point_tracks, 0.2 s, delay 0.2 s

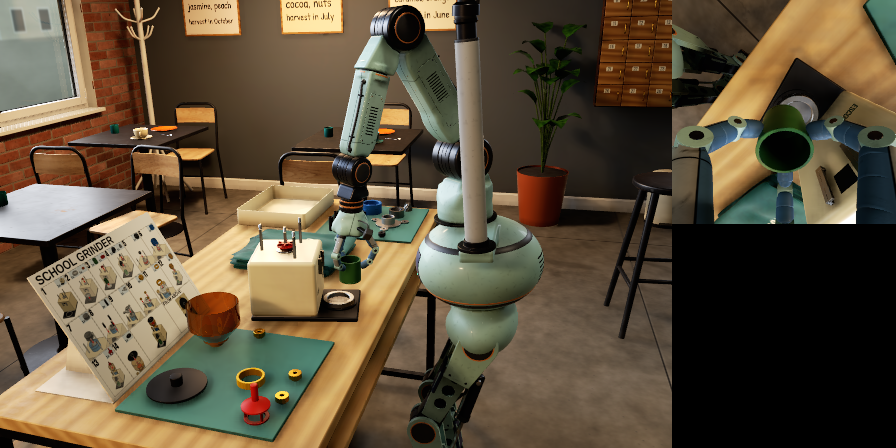R 36 105 1585, -1 94 34, -100 -4 7, 50, tips 0 -32 139, 28 17 136, -28 18 136. Base. Camera 738, -3 -94 -33
0: (350.0, 219.8, 1.544)
1: (362.7, 264.7, 1.582)
2: (335.4, 263.5, 1.587)
3: (0.000, -0.032, 0.139)
4: (0.028, 0.017, 0.136)
5: (-0.028, 0.018, 0.136)
base: (0.000, 0.000, 0.000)

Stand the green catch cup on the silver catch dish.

0: (350.1, 220.9, 1.545)
1: (359.8, 265.6, 1.584)
2: (338.3, 264.7, 1.587)
3: (0.000, -0.023, 0.135)
4: (0.012, 0.011, 0.130)
5: (-0.013, 0.011, 0.129)
